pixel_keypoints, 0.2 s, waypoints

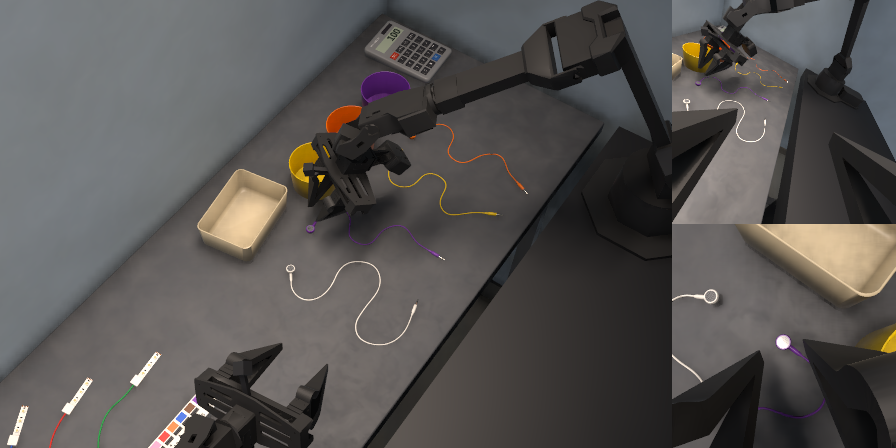R -28 -24 1406, -40 62 67, -41 -78 47, 30. L -45 168 1033, 55 -45 70, 83 30 -46, 66. Camera 1198, -1 -57 -82

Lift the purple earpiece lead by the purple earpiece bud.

R507419511484508511472473510 L399799500
